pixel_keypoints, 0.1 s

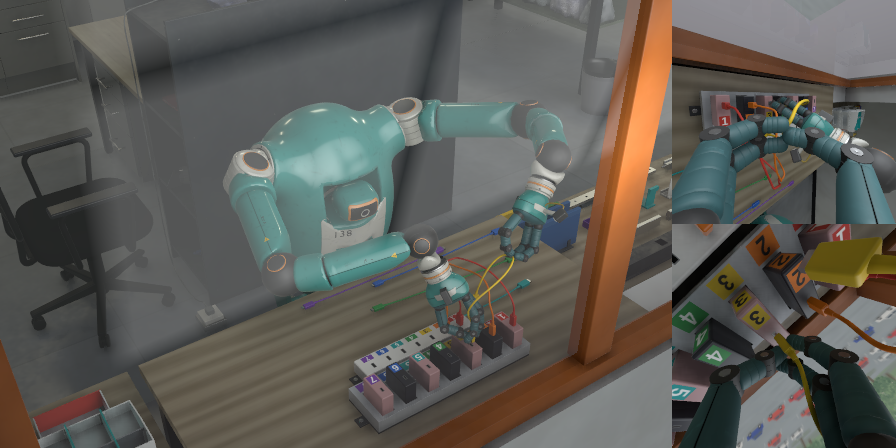R 284 235 1647, 47 85 23, 87 -42 -26, 0, tips 0 -5 141, 12 10 146, -12 -8 141. L 363 72 1626, -41 91 -6, -68 -35 -65, 0, tips 0 7 129, 12 -4 130, -12 -3 130. Base. Camera 1233, -4 -83 -55

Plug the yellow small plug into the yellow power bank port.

R607594502628669501636663501t500529479i500471483m500482486 L694472500t500488492i500510494m500510494
